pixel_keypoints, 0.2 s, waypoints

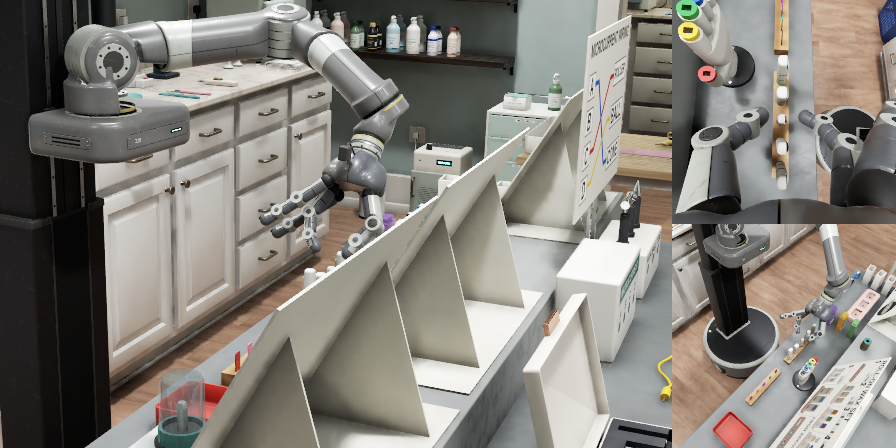R -5 36 1946, -31 90 -29, -91 -19 38, 40, tips 0 -33 176, 30 124 157, 0 30 178, -30 124 157. Camera 1536, 2 -96 -27

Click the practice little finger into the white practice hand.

R517446502510541502482533501t500502500i500500500m500498500r500500500
